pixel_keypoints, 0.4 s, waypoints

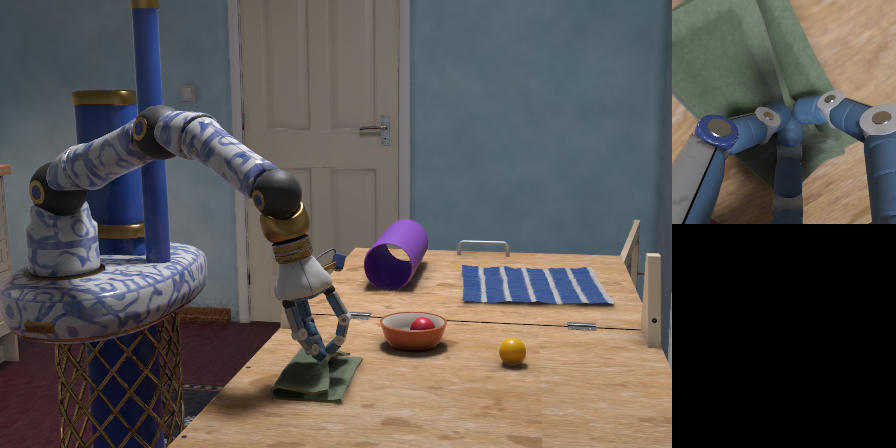R -23 195 1344, 26 96 13, 30 4 -95, 1, tips 0 -3 146, 14 8 142, -3 7 148. Camera 484, -2 -98 -18

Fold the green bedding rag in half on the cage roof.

R476579497495687499501691494t500514492i495497498m518484485
